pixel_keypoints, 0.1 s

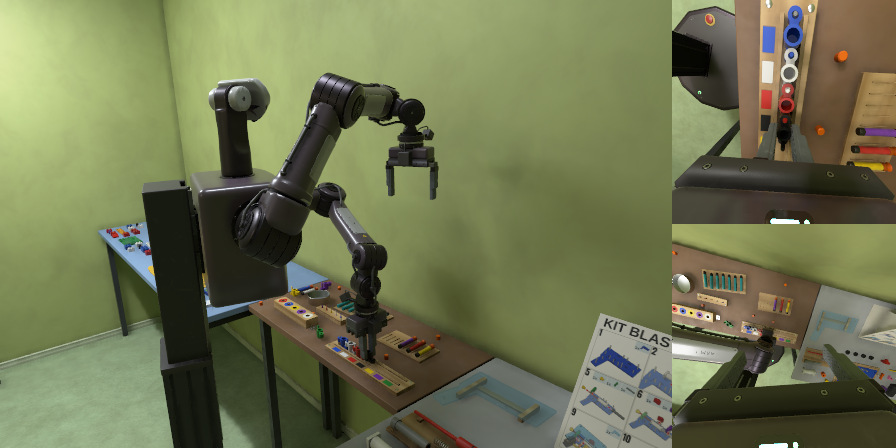R 200 -82 1259, 5 96 26, 82 11 -57, 110. L 90 363 1346, 5 96 26, 81 -19 56, 19. Base. Camera 741, -5 -97 -26

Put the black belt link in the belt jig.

R574384500 L529635502535690500527695503
